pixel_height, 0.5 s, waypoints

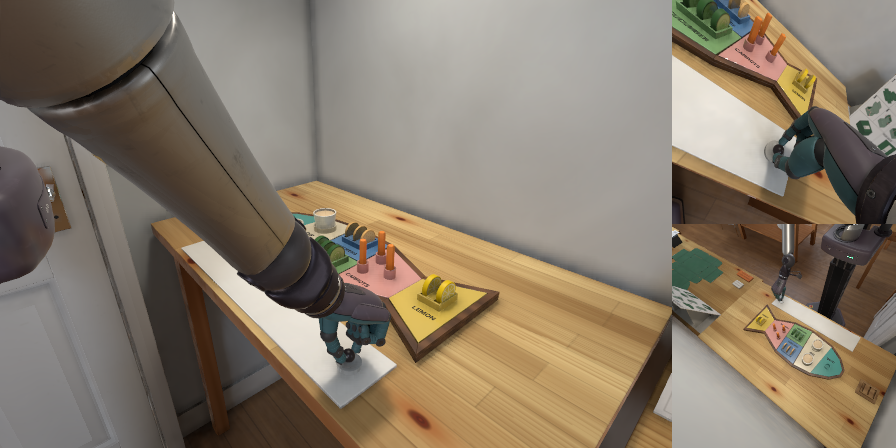R 11 377 406, 0 100 0, 77 0 63, 6, tips 15 31 124, 16 60 125, 6 44 66, -10 41 59, -21 41 54. Base. Camera 413, -1 40 91, 100 2 0

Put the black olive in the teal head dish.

R334285100500500500494t501505499i501495499m500500500r500500500l501499501
